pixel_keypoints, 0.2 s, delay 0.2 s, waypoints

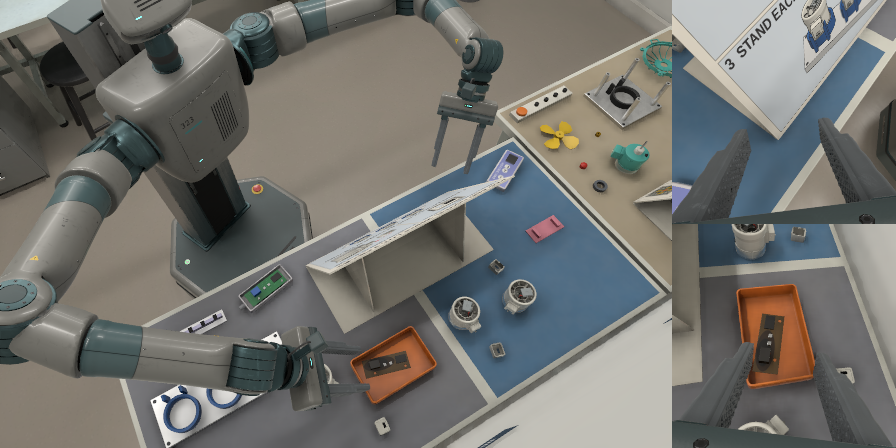R 40 276 874, 65 24 72, 21 85 -48, 60. L 284 -147 1134, -15 87 47, -96 -24 15, 68. Base. Camera 1029, -4 -48 -87

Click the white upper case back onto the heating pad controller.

R477713500515684500525746500 L676337524638395523671415515 B500500500
